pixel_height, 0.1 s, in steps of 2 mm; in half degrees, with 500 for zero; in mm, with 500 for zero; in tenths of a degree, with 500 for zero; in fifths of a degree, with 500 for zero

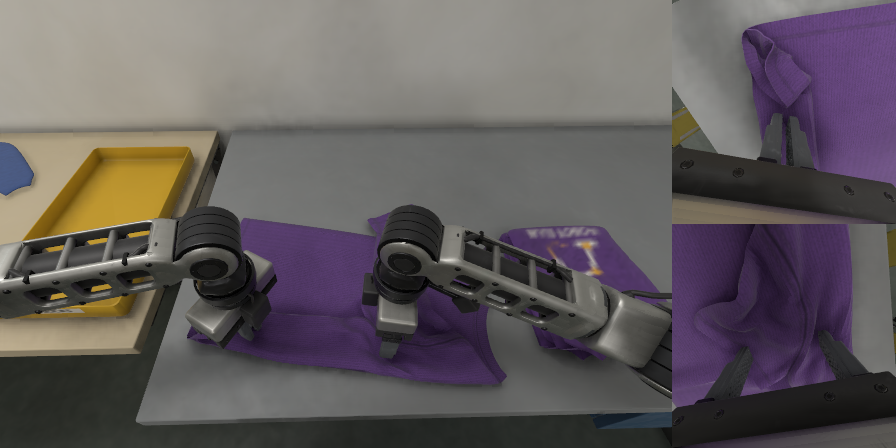R 82 485 219, 0 100 0, -14 0 -99, 80. L -130 472 206, 0 100 1, 50 0 87, 7. Base. Head 0 49. Camera 1302, 0 75 66, 100 0 0

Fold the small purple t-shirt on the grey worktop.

R387323407500500500500 L248328410500500500501 B500500500 E499499
